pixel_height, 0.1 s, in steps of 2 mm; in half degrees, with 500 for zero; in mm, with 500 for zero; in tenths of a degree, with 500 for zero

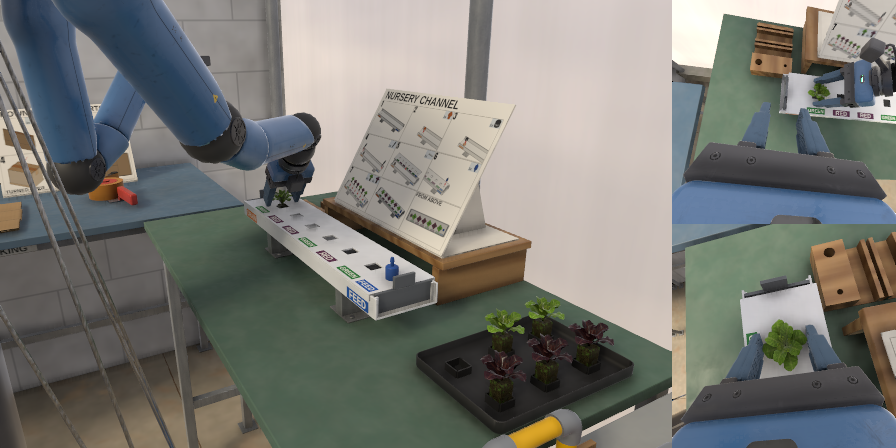R -134 349 1214, -28 78 56, 89 0 45, 59. L -279 197 1266, 59 77 25, 40 -1 -92, 38. Base. Camera 1321, -1 33 95, 100 2 0

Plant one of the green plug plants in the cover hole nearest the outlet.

R281197485500500500499 L218129562 B500500500
